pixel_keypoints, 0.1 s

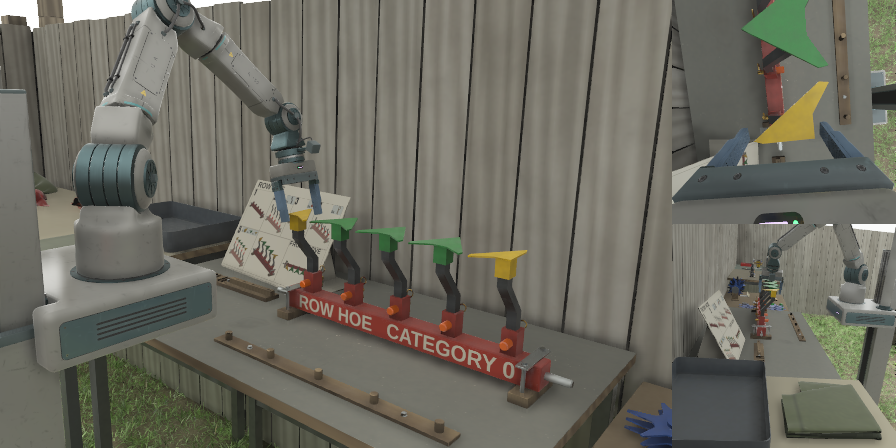R -81 -25 1408, 19 98 6, -66 17 -73, 100. Base. Camera 552, 2 -98 -22

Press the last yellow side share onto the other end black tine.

R455398497
